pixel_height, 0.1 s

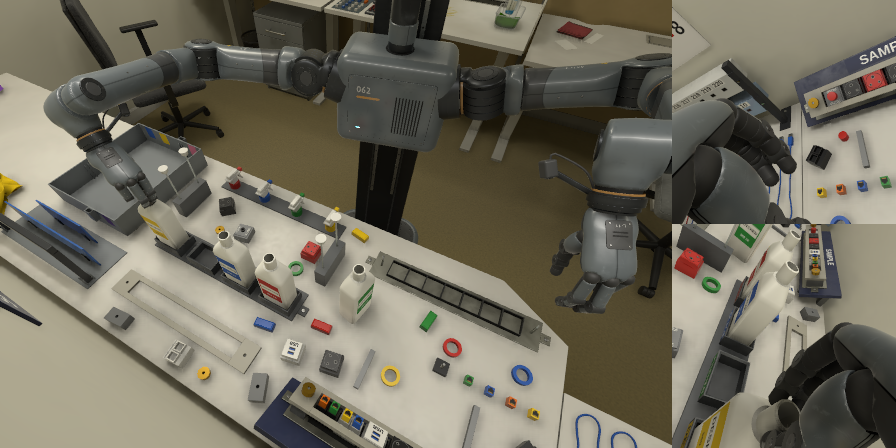R -458 584 532, -2 100 0, 71 1 -71, 18, tips 16 29 123, 25 65 125, 6 63 125, -14 43 57. L 365 482 246, 0 100 0, 8 0 100, 38, tips 17 -19 124, 26 -74 125, 6 -74 124, -13 -40 66. Base. Camera 794, 0 79 61, 100 0 0

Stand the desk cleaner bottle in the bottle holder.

R146198198500500500485t500505499i500497499m500497499r500500499 L563283312t500500500i500500500m500500500r500500500 B500500500
